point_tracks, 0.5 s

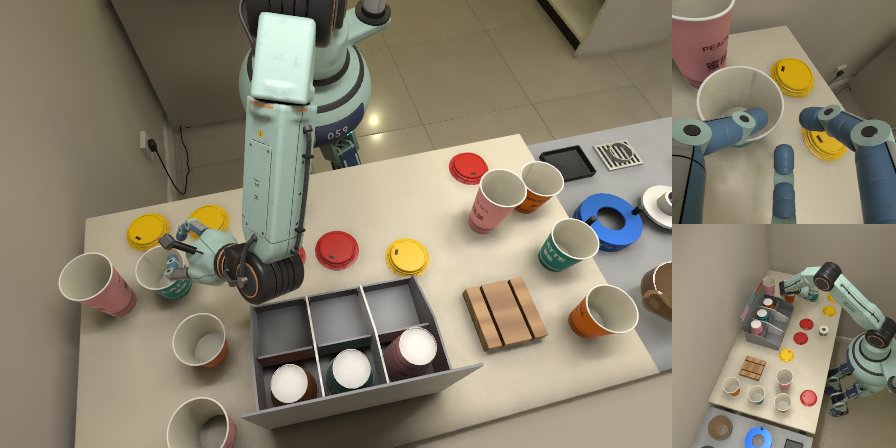R -273 47 759, -72 -8 69, 57 -64 51, 30, tips 0 -23 146, 20 11 147, -20 12 146. Base. Camera 823, 0 -48 -88
0: (218.6, 258.3, 0.676)
1: (172.9, 258.4, 0.747)
2: (193.9, 239.6, 0.772)
3: (0.000, -0.023, 0.146)
4: (0.020, 0.011, 0.147)
5: (-0.020, 0.012, 0.146)
base: (0.000, 0.000, 0.000)

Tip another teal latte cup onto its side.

0: (215.4, 258.8, 0.697)
1: (170.9, 258.3, 0.767)
2: (190.5, 240.7, 0.792)
3: (0.000, -0.021, 0.146)
4: (0.017, 0.010, 0.147)
5: (-0.018, 0.011, 0.146)
